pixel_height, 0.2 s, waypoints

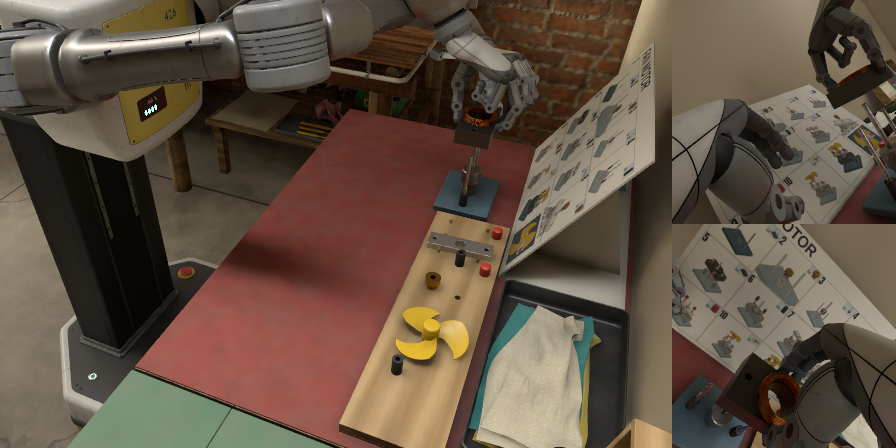R 246 495 898, -5 99 -9, 92 1 -39, 51, tips 13 17 134, 26 84 135, 7 84 135, -11 47 60. L 343 558 1054, 19 69 -70, -33 72 61, 39, tips 14 -23 134, 25 -79 136, 7 -79 135, -11 -80 132. Base. Camera 677, 0 63 78, 100 -1 0

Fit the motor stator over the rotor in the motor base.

R482115176500500499486t506549482i497474494m499474492r500500500 L508107119501500501500t500500500m500500500 B500501500
